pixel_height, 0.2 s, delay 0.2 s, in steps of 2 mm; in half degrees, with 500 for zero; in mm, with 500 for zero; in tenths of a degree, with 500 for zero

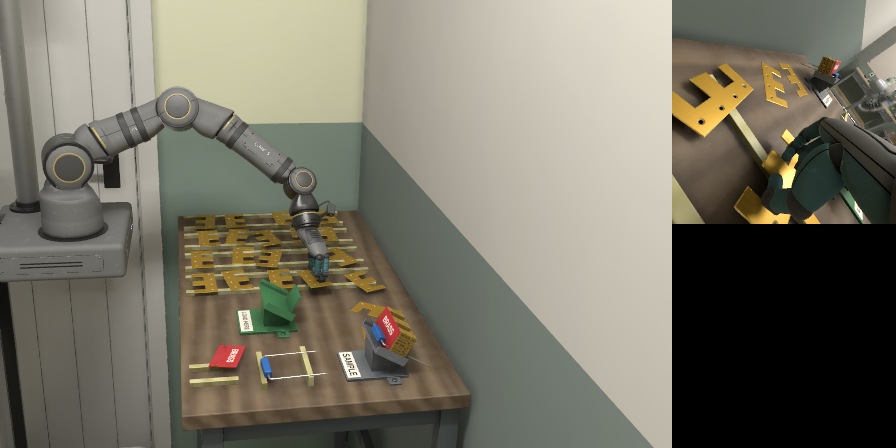R -17 754 1632, -3 100 0, 37 2 -93, 10, tips 15 23 91, 15 53 92, 5 36 56. Base. Camera 1626, 1 36 93, 100 -3 0

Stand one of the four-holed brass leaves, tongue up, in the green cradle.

R316274442500500500490t500506497i501493497m500500497 B500500500
